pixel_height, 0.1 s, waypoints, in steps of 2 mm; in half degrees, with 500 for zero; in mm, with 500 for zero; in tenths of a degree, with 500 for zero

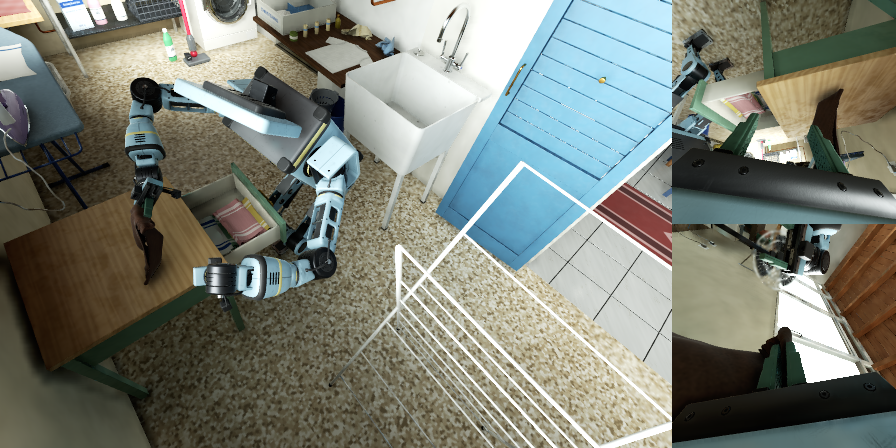R -486 841 599, 32 -19 -93, 54 -77 34, 8. L -282 914 462, -38 79 49, -92 -26 -29, 69. Base. Camera 1806, 8 81 59, 100 -10 0

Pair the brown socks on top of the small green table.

R146216481492505524501 L210270446500499500500 B500500500
